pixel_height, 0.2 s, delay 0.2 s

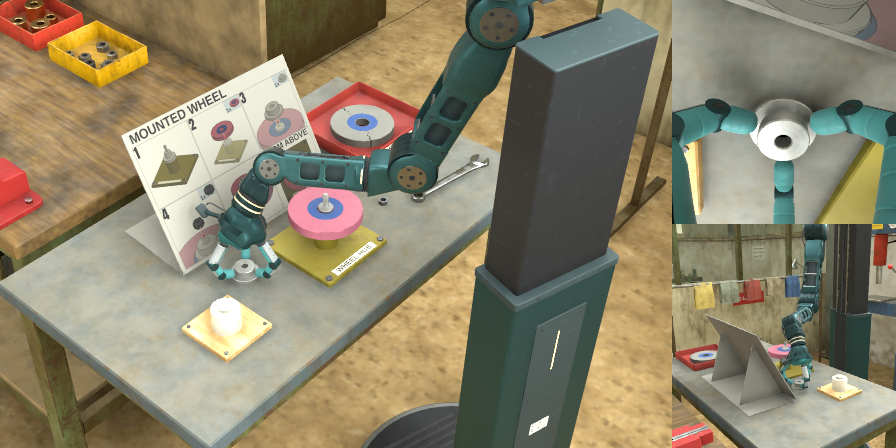R -166 1384 1492, 0 100 0, 85 0 53, 48, tips 0 -33 137, 28 16 137, -28 16 136. Base. Camera 1392, 1 65 76, 100 -1 0

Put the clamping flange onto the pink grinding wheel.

R244270009500500500490t500505499i496497500m504497500 B500500500
